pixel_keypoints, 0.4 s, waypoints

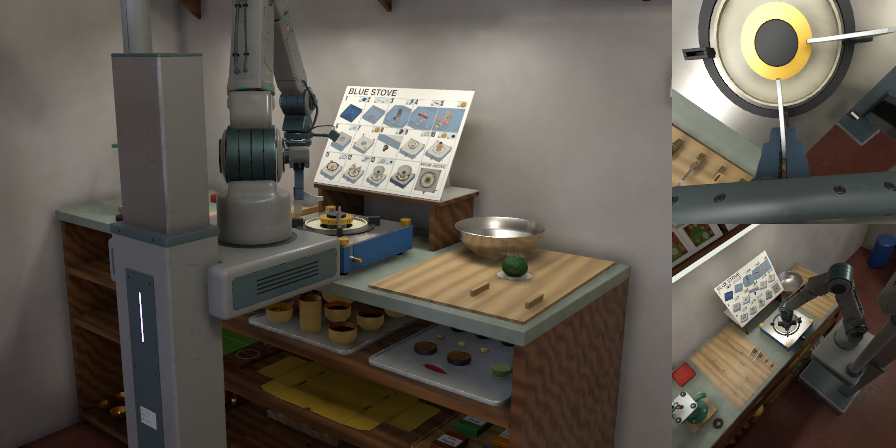R -89 -72 1811, 0 97 23, 8 23 -97, 4. Base. Camera 508, 0 -97 -23

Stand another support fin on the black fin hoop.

R461392502461464500462466504 B500500500
